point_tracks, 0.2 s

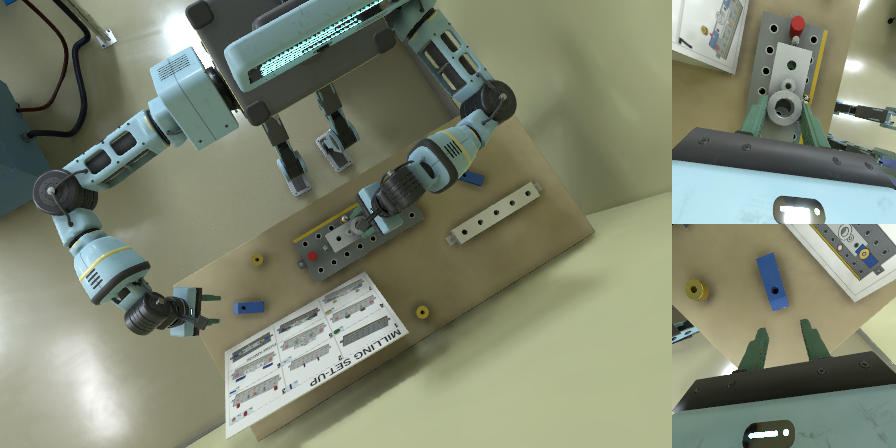R -308 217 1136, 43 13 89, -3 99 -13, 46. L 61 1 1100, -37 36 86, -52 -85 13, 44. Base. Camera 1199, -2 -13 -99
0: (177.9, 310.7, 1.029)
1: (214.2, 295.5, 1.140)
2: (212.5, 321.8, 1.132)
10: (382.4, 204.4, 0.997)
11: (353.0, 212.6, 1.104)
12: (366.6, 234.7, 1.096)
base: (0.000, 0.000, 0.000)

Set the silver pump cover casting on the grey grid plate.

0: (177.9, 310.6, 1.029)
1: (214.2, 295.5, 1.140)
2: (212.5, 321.8, 1.132)
10: (382.5, 204.2, 1.001)
11: (354.2, 214.2, 1.107)
12: (365.6, 232.7, 1.101)
